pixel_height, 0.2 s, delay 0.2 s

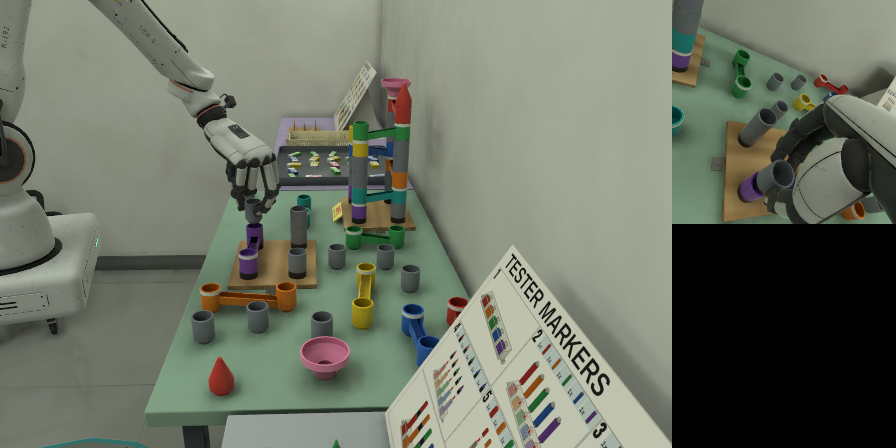R -183 437 1166, -1 100 -2, 88 0 -47, 29, tips 21 40 177, 34 91 178, 9 88 178, -15 61 80, -31 59 72. Base. Camera 556, 0 38 92, 100 0 0

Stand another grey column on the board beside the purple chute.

R252207109499500500485t501515496i499493498m500492497r500500500l501500500 B500500500
